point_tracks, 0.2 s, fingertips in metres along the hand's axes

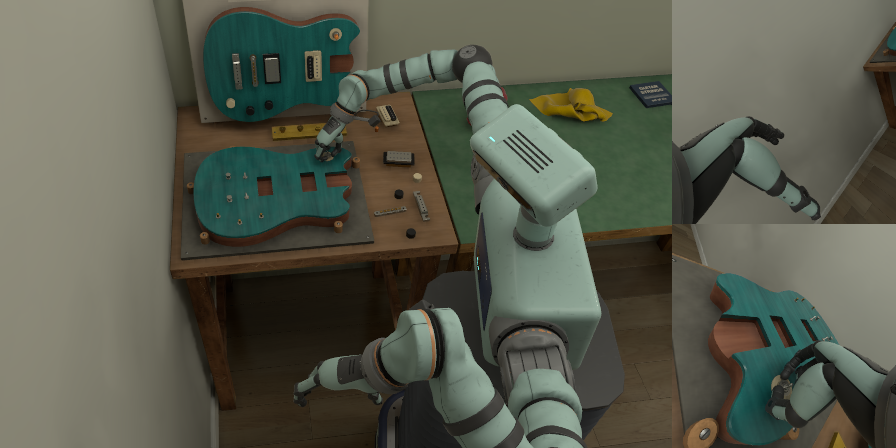R -21 -173 1694, -2 65 76, -81 44 -39, 5, tips 16 26 90, 16 50 91, 6 38 53. L 6 232 864, -2 64 77, 100 6 -3, 81, tips 13 10 103, 18 -89 104, 3 -90 105. Base. Camera 1223, 2 -65 -76
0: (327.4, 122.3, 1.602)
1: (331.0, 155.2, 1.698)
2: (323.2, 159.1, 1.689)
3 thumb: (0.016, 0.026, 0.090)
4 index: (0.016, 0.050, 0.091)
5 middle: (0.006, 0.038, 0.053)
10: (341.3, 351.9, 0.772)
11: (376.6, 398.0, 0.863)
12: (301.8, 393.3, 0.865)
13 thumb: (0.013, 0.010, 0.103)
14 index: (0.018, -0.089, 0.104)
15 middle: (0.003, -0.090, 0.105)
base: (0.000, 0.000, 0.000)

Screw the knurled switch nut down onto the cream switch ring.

0: (327.3, 121.8, 1.602)
1: (330.4, 155.1, 1.698)
2: (323.5, 158.5, 1.689)
5 middle: (0.006, 0.037, 0.053)
10: (341.1, 350.8, 0.773)
11: (376.3, 397.0, 0.863)
12: (301.6, 392.3, 0.866)
